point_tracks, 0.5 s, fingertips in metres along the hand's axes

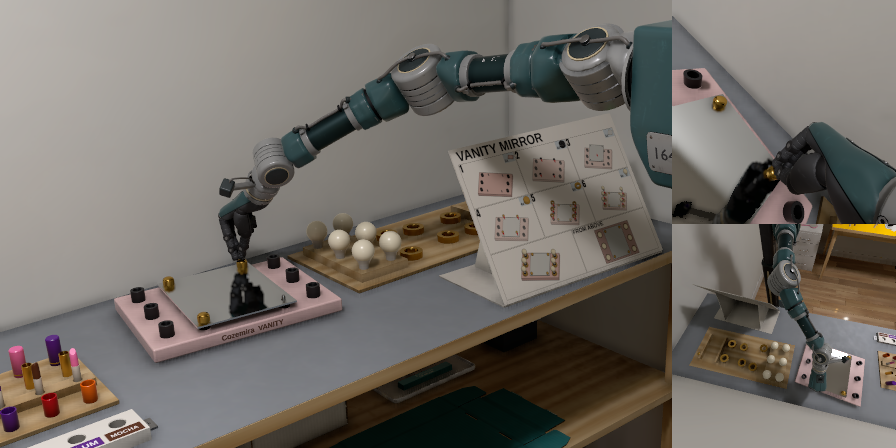R -191 57 1752, 6 95 31, -74 -17 66, 0, tips 16 43 123, 24 50 126, 6 49 124, -10 40 61, -21 40 55. Base. Camera 677, -7 -94 -32
0: (232.9, 194.0, 1.714)
1: (242.1, 252.8, 1.745)
2: (235.4, 250.9, 1.758)
3 thumb: (0.016, 0.043, 0.123)
4 index: (0.024, 0.050, 0.126)
5 middle: (0.006, 0.049, 0.124)
6 ring: (-0.010, 0.040, 0.061)
7 little: (-0.021, 0.040, 0.055)
base: (0.000, 0.000, 0.000)

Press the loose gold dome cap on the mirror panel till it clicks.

0: (231.8, 192.4, 1.711)
1: (247.4, 252.6, 1.733)
2: (229.8, 247.6, 1.767)
3 thumb: (0.015, 0.022, 0.124)
4 index: (0.023, 0.068, 0.125)
5 middle: (0.006, 0.068, 0.125)
6 ring: (-0.010, 0.040, 0.065)
7 little: (-0.021, 0.039, 0.059)
base: (0.000, -0.001, -0.001)
